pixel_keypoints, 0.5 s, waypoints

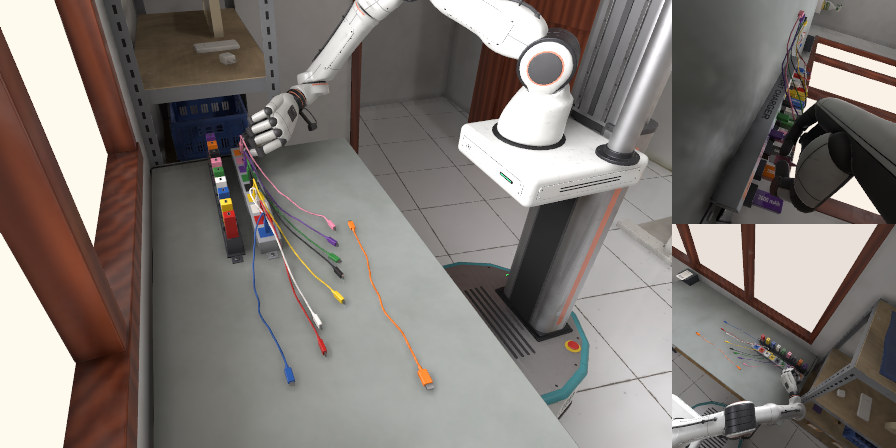R -256 -206 1226, -90 44 2, 25 54 -80, 1, tips 25 50 155, 28 80 158, 9 64 89, -14 61 79, -32 59 72. Base. Camera 651, 0 -80 -61

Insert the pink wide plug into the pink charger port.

R446364509406391504407394509t502515492i501485492m500499500r500500500l501500500 B500500500
